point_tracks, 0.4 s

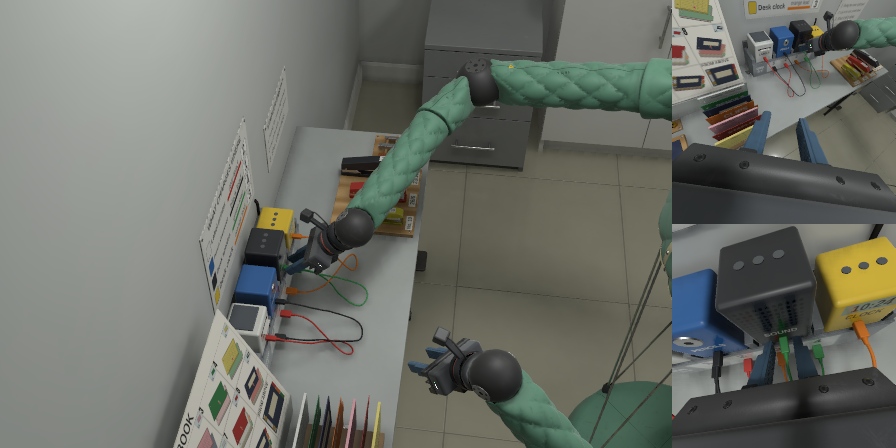R -103 95 2142, -69 42 59, 16 -71 68, 26. L 165 256 1701, -50 1 87, 76 -49 44, 36. Base. Camera 1724, -3 -69 -72
0: (326.3, 242.8, 2.071)
1: (289.8, 270.5, 2.127)
2: (293.4, 256.1, 2.158)
10: (462.1, 367.5, 1.597)
11: (433.2, 350.8, 1.714)
12: (411.8, 367.5, 1.689)
base: (0.000, 0.000, 0.000)

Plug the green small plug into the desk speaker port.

0: (348.1, 232.3, 2.035)
1: (307.9, 269.6, 2.071)
2: (315.4, 237.5, 2.140)
10: (461.9, 367.6, 1.597)
11: (433.0, 350.8, 1.714)
12: (411.6, 367.5, 1.689)
